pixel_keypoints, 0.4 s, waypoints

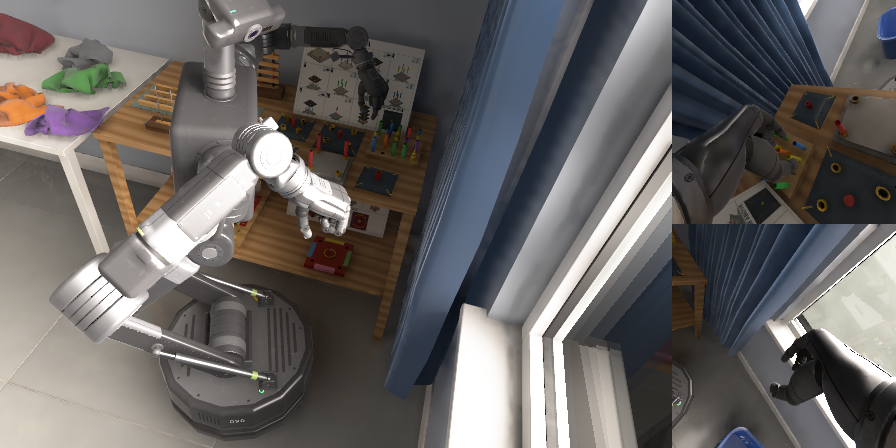R -24 11 884, -8 71 70, 98 -9 20, 23, tips 15 20 125, 15 73 125, 7 44 74, -10 40 66, -22 39 59. L 102 -358 1578, -8 72 68, -61 -58 54, 23, tips 15 -21 124, 15 -74 126, 6 -44 72, -10 -39 65, -21 -39 58. Base. Camera 1757, 8 -71 -70

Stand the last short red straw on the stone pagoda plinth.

R491431500475509500499506500t500500500i500500500m500500500r500500500l500500500 L580291544569336540577343545t500500500i500500500m500501502r500499501l501500501 B500500500
